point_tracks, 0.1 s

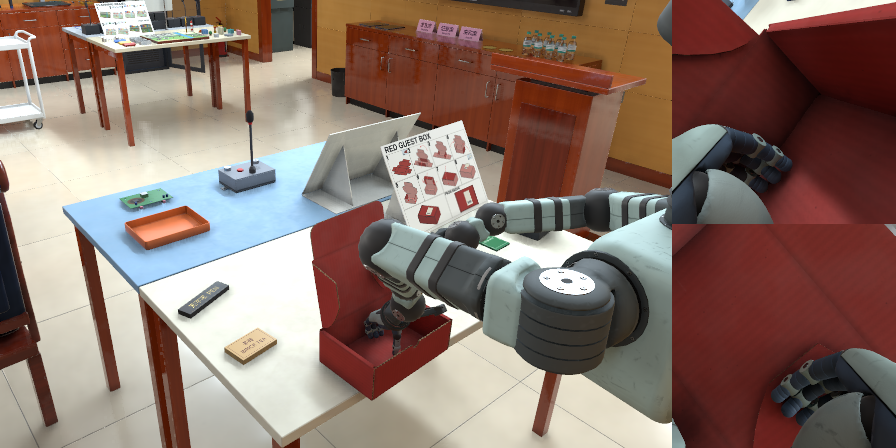R 122 119 1312, -31 79 52, -76 -54 36, 39, tips 13 13 104, 18 66 106, 3 64 105, -11 67 102. L 118 266 1329, 7 86 51, 48 42 -77, 58, tips 8 -3 104, 17 -74 106, 3 -74 104, -11 -76 102. Base. Camera 1629, 2 -89 -45
0: (409.6, 234.2, 1.249)
1: (399.9, 283.8, 1.301)
2: (378.9, 268.7, 1.322)
3: (0.013, 0.013, 0.104)
4: (0.018, 0.066, 0.106)
5: (0.003, 0.064, 0.105)
6: (-0.011, 0.067, 0.102)
10: (385.8, 298.0, 1.268)
11: (396.7, 350.1, 1.299)
12: (377.7, 330.4, 1.359)
13: (0.008, -0.003, 0.104)
14: (0.017, -0.074, 0.106)
15: (0.003, -0.074, 0.104)
16: (-0.011, -0.076, 0.102)
base: (0.000, 0.000, 0.000)

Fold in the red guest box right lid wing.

0: (404.5, 232.0, 1.257)
1: (395.7, 281.4, 1.309)
2: (374.4, 266.1, 1.331)
4: (0.017, 0.066, 0.105)
5: (0.003, 0.068, 0.105)
10: (387.0, 302.2, 1.270)
11: (398.2, 354.1, 1.300)
12: (379.1, 334.4, 1.361)
13: (0.013, -0.005, 0.104)
14: (0.017, -0.075, 0.106)
15: (0.003, -0.075, 0.106)
